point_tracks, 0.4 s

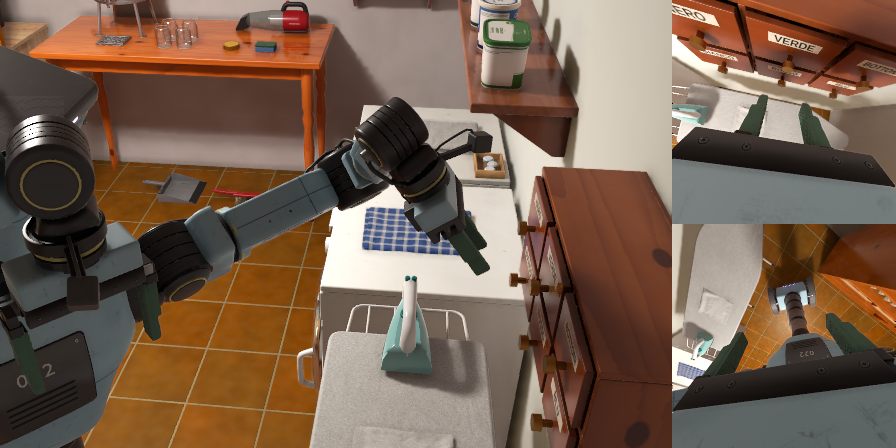R -239 127 708, 0 84 54, -78 34 -52, 110. L 190 39 955, 58 72 38, -11 53 -84, 45. Camera 627, 0 -84 -54
0: (70.3, 251.4, 0.643)
1: (154.5, 323.3, 0.742)
2: (28.9, 379.9, 0.674)
10: (428.7, 186.1, 0.909)
11: (478.0, 266.1, 0.928)
12: (475.1, 238.8, 0.982)

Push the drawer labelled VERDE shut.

done
